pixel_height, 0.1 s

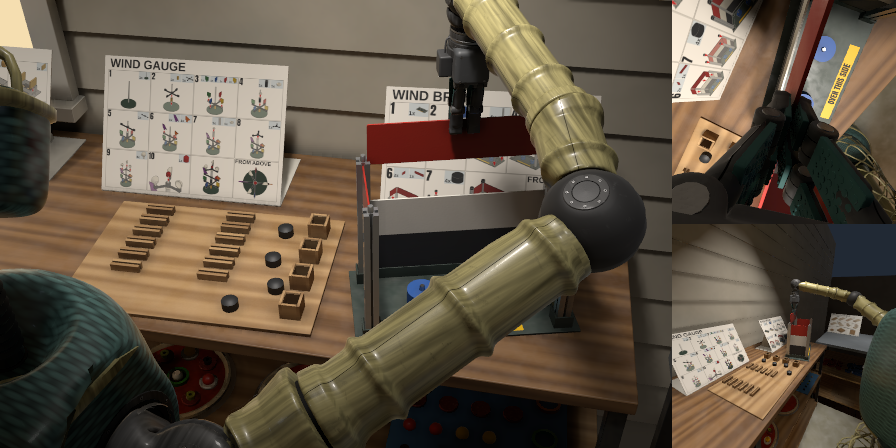R 192 699 1191, 0 100 -1, 6 -1 -100, 3. Base. Camera 1040, -2 61 80, 100 3 0

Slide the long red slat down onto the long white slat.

R463133318500500500497 B500500500
